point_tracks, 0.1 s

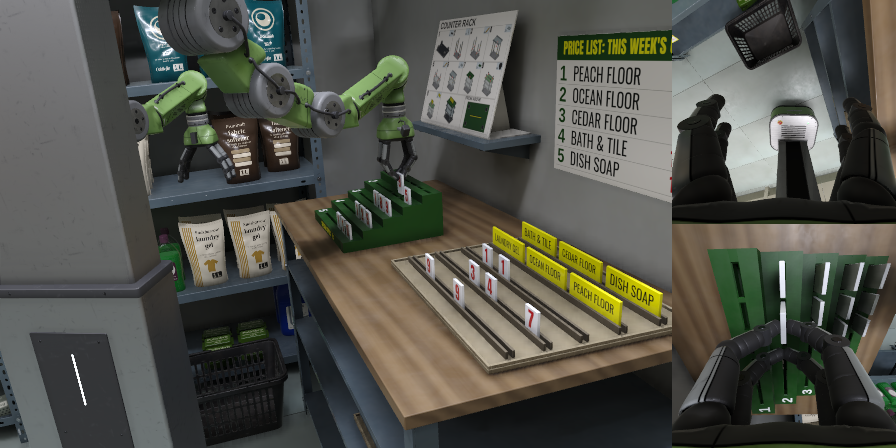R 162 -133 1468, 9 95 30, -96 16 -22, 1, tips 19 -9 146, 18 8 147, -18 4 146, -18 -7 145. L -378 -141 1631, 9 95 31, 98 -3 -20, 126, tips 18 74 147, 18 -74 147, -18 -74 147, -18 74 147. Base. Camera 503, -9 -95 -31
0: (393.9, 126.8, 1.432)
1: (400.1, 171.9, 1.471)
2: (392.7, 173.0, 1.466)
3: (0.019, -0.009, 0.146)
4: (0.018, 0.008, 0.147)
5: (-0.018, 0.004, 0.146)
6: (-0.018, -0.007, 0.145)
10: (199.1, 134.0, 1.594)
11: (229.3, 173.7, 1.616)
12: (182.8, 175.9, 1.646)
13: (0.018, 0.074, 0.147)
14: (0.018, -0.074, 0.147)
15: (-0.018, -0.074, 0.147)
16: (-0.018, 0.074, 0.147)
base: (0.000, 0.000, 0.000)

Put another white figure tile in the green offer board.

0: (393.8, 128.9, 1.434)
1: (399.9, 173.9, 1.473)
2: (392.8, 175.0, 1.468)
3: (0.019, 0.002, 0.142)
4: (0.018, -0.008, 0.140)
5: (-0.018, -0.008, 0.139)
6: (-0.018, 0.006, 0.139)
10: (199.1, 134.0, 1.594)
11: (229.4, 173.8, 1.616)
12: (182.8, 176.0, 1.646)
